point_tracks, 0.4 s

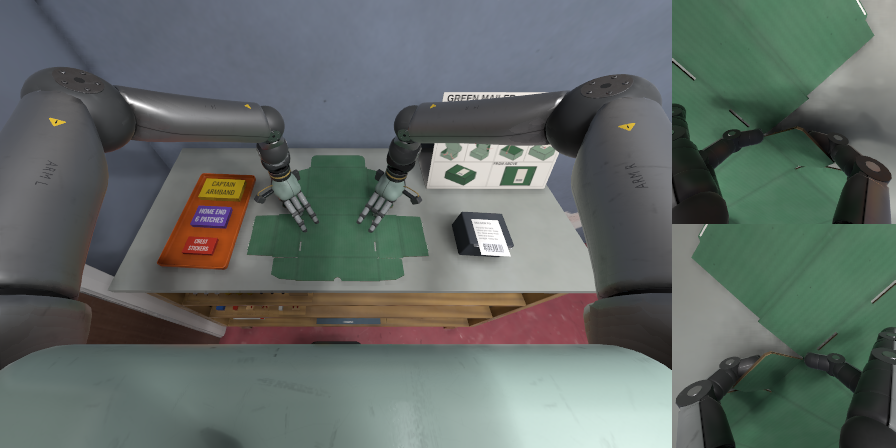R 156 -48 772, -6 59 80, -67 57 -47, 43, tips 0 -32 129, 23 102 130, 0 29 131, -23 102 130. L -145 -49 773, 5 60 80, -66 -58 48, 44, tips 0 32 130, 23 -102 129, 0 -29 130, -23 -103 129. Base. Head 0 57. Camera 1465, 0 -54 -84
0: (392.1, 181.6, 0.675)
1: (388.1, 203.4, 0.786)
2: (377.0, 213.8, 0.757)
3: (0.000, -0.032, 0.129)
4: (0.023, 0.102, 0.130)
5: (0.000, 0.029, 0.131)
6: (-0.023, 0.102, 0.130)
10: (282.2, 181.0, 0.677)
11: (285.3, 202.8, 0.788)
12: (296.4, 213.4, 0.758)
13: (0.000, 0.032, 0.130)
14: (0.023, -0.102, 0.129)
15: (0.000, -0.029, 0.130)
16: (-0.023, -0.103, 0.129)
base: (0.000, 0.000, 0.000)
head: (0.000, 0.994)

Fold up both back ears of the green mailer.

0: (384.9, 176.5, 0.653)
1: (380.6, 199.2, 0.765)
2: (372.6, 211.4, 0.732)
3: (0.000, -0.030, 0.129)
4: (0.023, 0.103, 0.130)
5: (0.000, 0.029, 0.130)
6: (-0.023, 0.103, 0.130)
10: (289.4, 175.7, 0.655)
11: (292.8, 198.4, 0.767)
12: (301.0, 210.7, 0.734)
13: (0.000, 0.031, 0.129)
